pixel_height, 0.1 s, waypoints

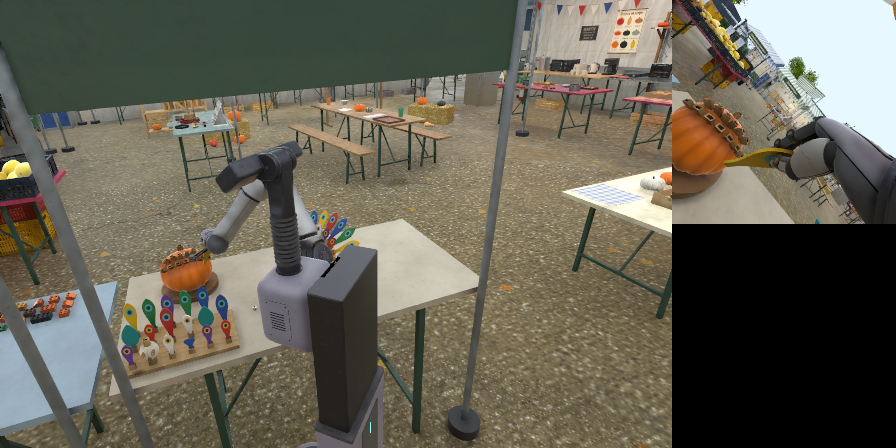R -500 668 1249, -25 83 50, -40 -56 72, 0, tips 12 34 104, 21 43 106, 7 47 105, -8 35 48. Base. Camera 936, -2 43 90, 100 5 0

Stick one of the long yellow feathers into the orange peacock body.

R205242272510495509500t507533481i494483491m498486491r500500500 B501500500
